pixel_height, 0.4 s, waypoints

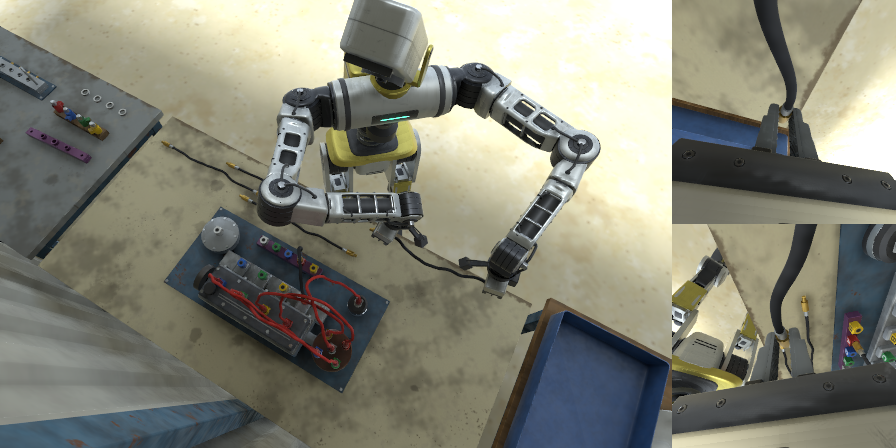R 123 1005 398, -21 97 12, -49 0 -87, 14. L 421 1035 253, 18 98 -8, 41 0 91, 14. Base. Camera 1176, 0 92 38, 100 -1 0

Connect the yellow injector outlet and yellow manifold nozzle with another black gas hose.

R335225249476499457486 L441262192518481551486 B500500500
